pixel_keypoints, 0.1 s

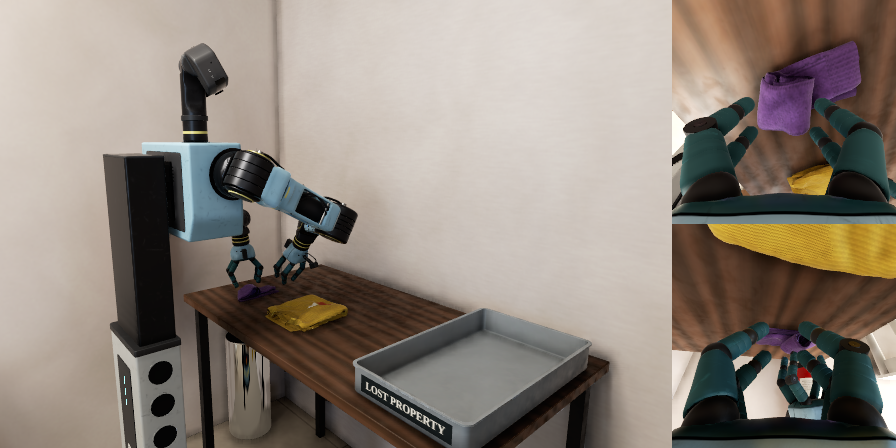R -172 178 1573, -41 80 45, -58 15 -80, 30, tips 18 -23 131, 19 23 131, -19 23 131, -19 -23 131. L -319 200 1628, 9 97 22, 92 -16 37, 61, tips 19 39 131, 19 -38 131, -19 -39 131, -19 39 131. Base. Camera 562, 0 -98 -18

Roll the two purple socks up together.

R462535500453574497445577503t500500500i500500500r500500500 L404534499421579499396587499t500500500i500500500m500500500r500500500
